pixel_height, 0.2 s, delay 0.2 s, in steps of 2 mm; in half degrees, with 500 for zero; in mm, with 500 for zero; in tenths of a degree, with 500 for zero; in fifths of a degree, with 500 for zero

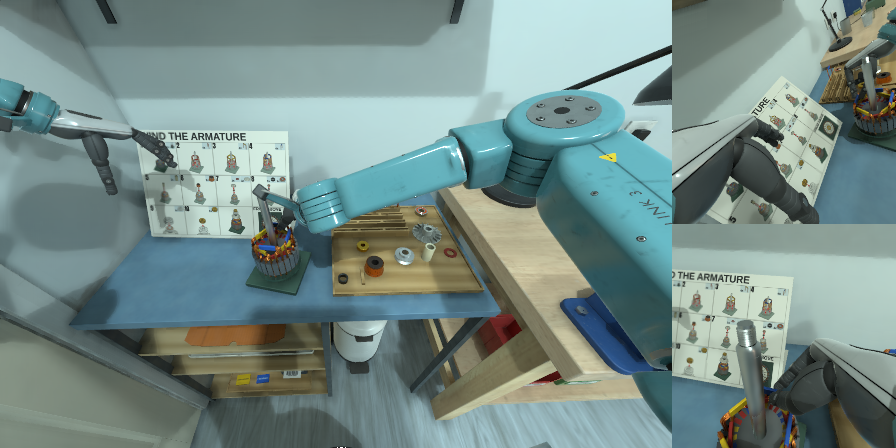R -124 349 393, -59 80 12, 20 1 98, 0, tips 15 35 125, 17 53 126, 6 45 63. L -402 236 415, 15 99 -2, -57 7 -82, 96, tips 15 12 123, 21 -106 124, 4 -106 125. Base. Head -12 42. Camera 1303, 0 67 74, 100 0 0

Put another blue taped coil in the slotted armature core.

R282221477500500500510t501496500i498512500m500499506 L142174533 B500500500
